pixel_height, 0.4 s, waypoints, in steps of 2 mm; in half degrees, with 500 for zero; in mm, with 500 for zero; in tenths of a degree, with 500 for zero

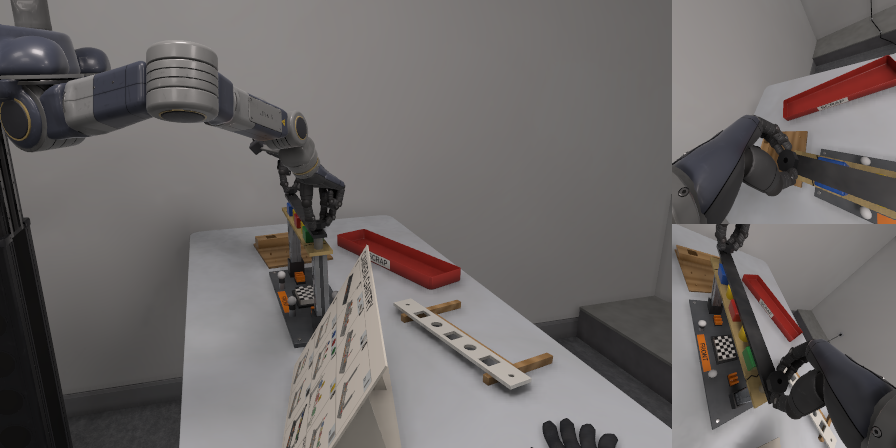R -43 317 1077, 0 100 0, 57 0 82, 27, tips 15 25 124, 24 69 125, 6 65 125, -10 41 57, -22 41 51. L -129 316 1417, -1 100 0, -57 0 -82, 27, tips 15 -24 124, 24 -66 125, 6 -68 125, -10 -42 56, -22 -42 51. Base. Camera 1340, -1 29 96, 100 2 0

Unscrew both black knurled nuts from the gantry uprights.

R318220511500435500485t501511498i499492498m500495499r499502499l500500500 L291186512500436500485t501485496i499507498m500510497r500500500l500500500 B500500500
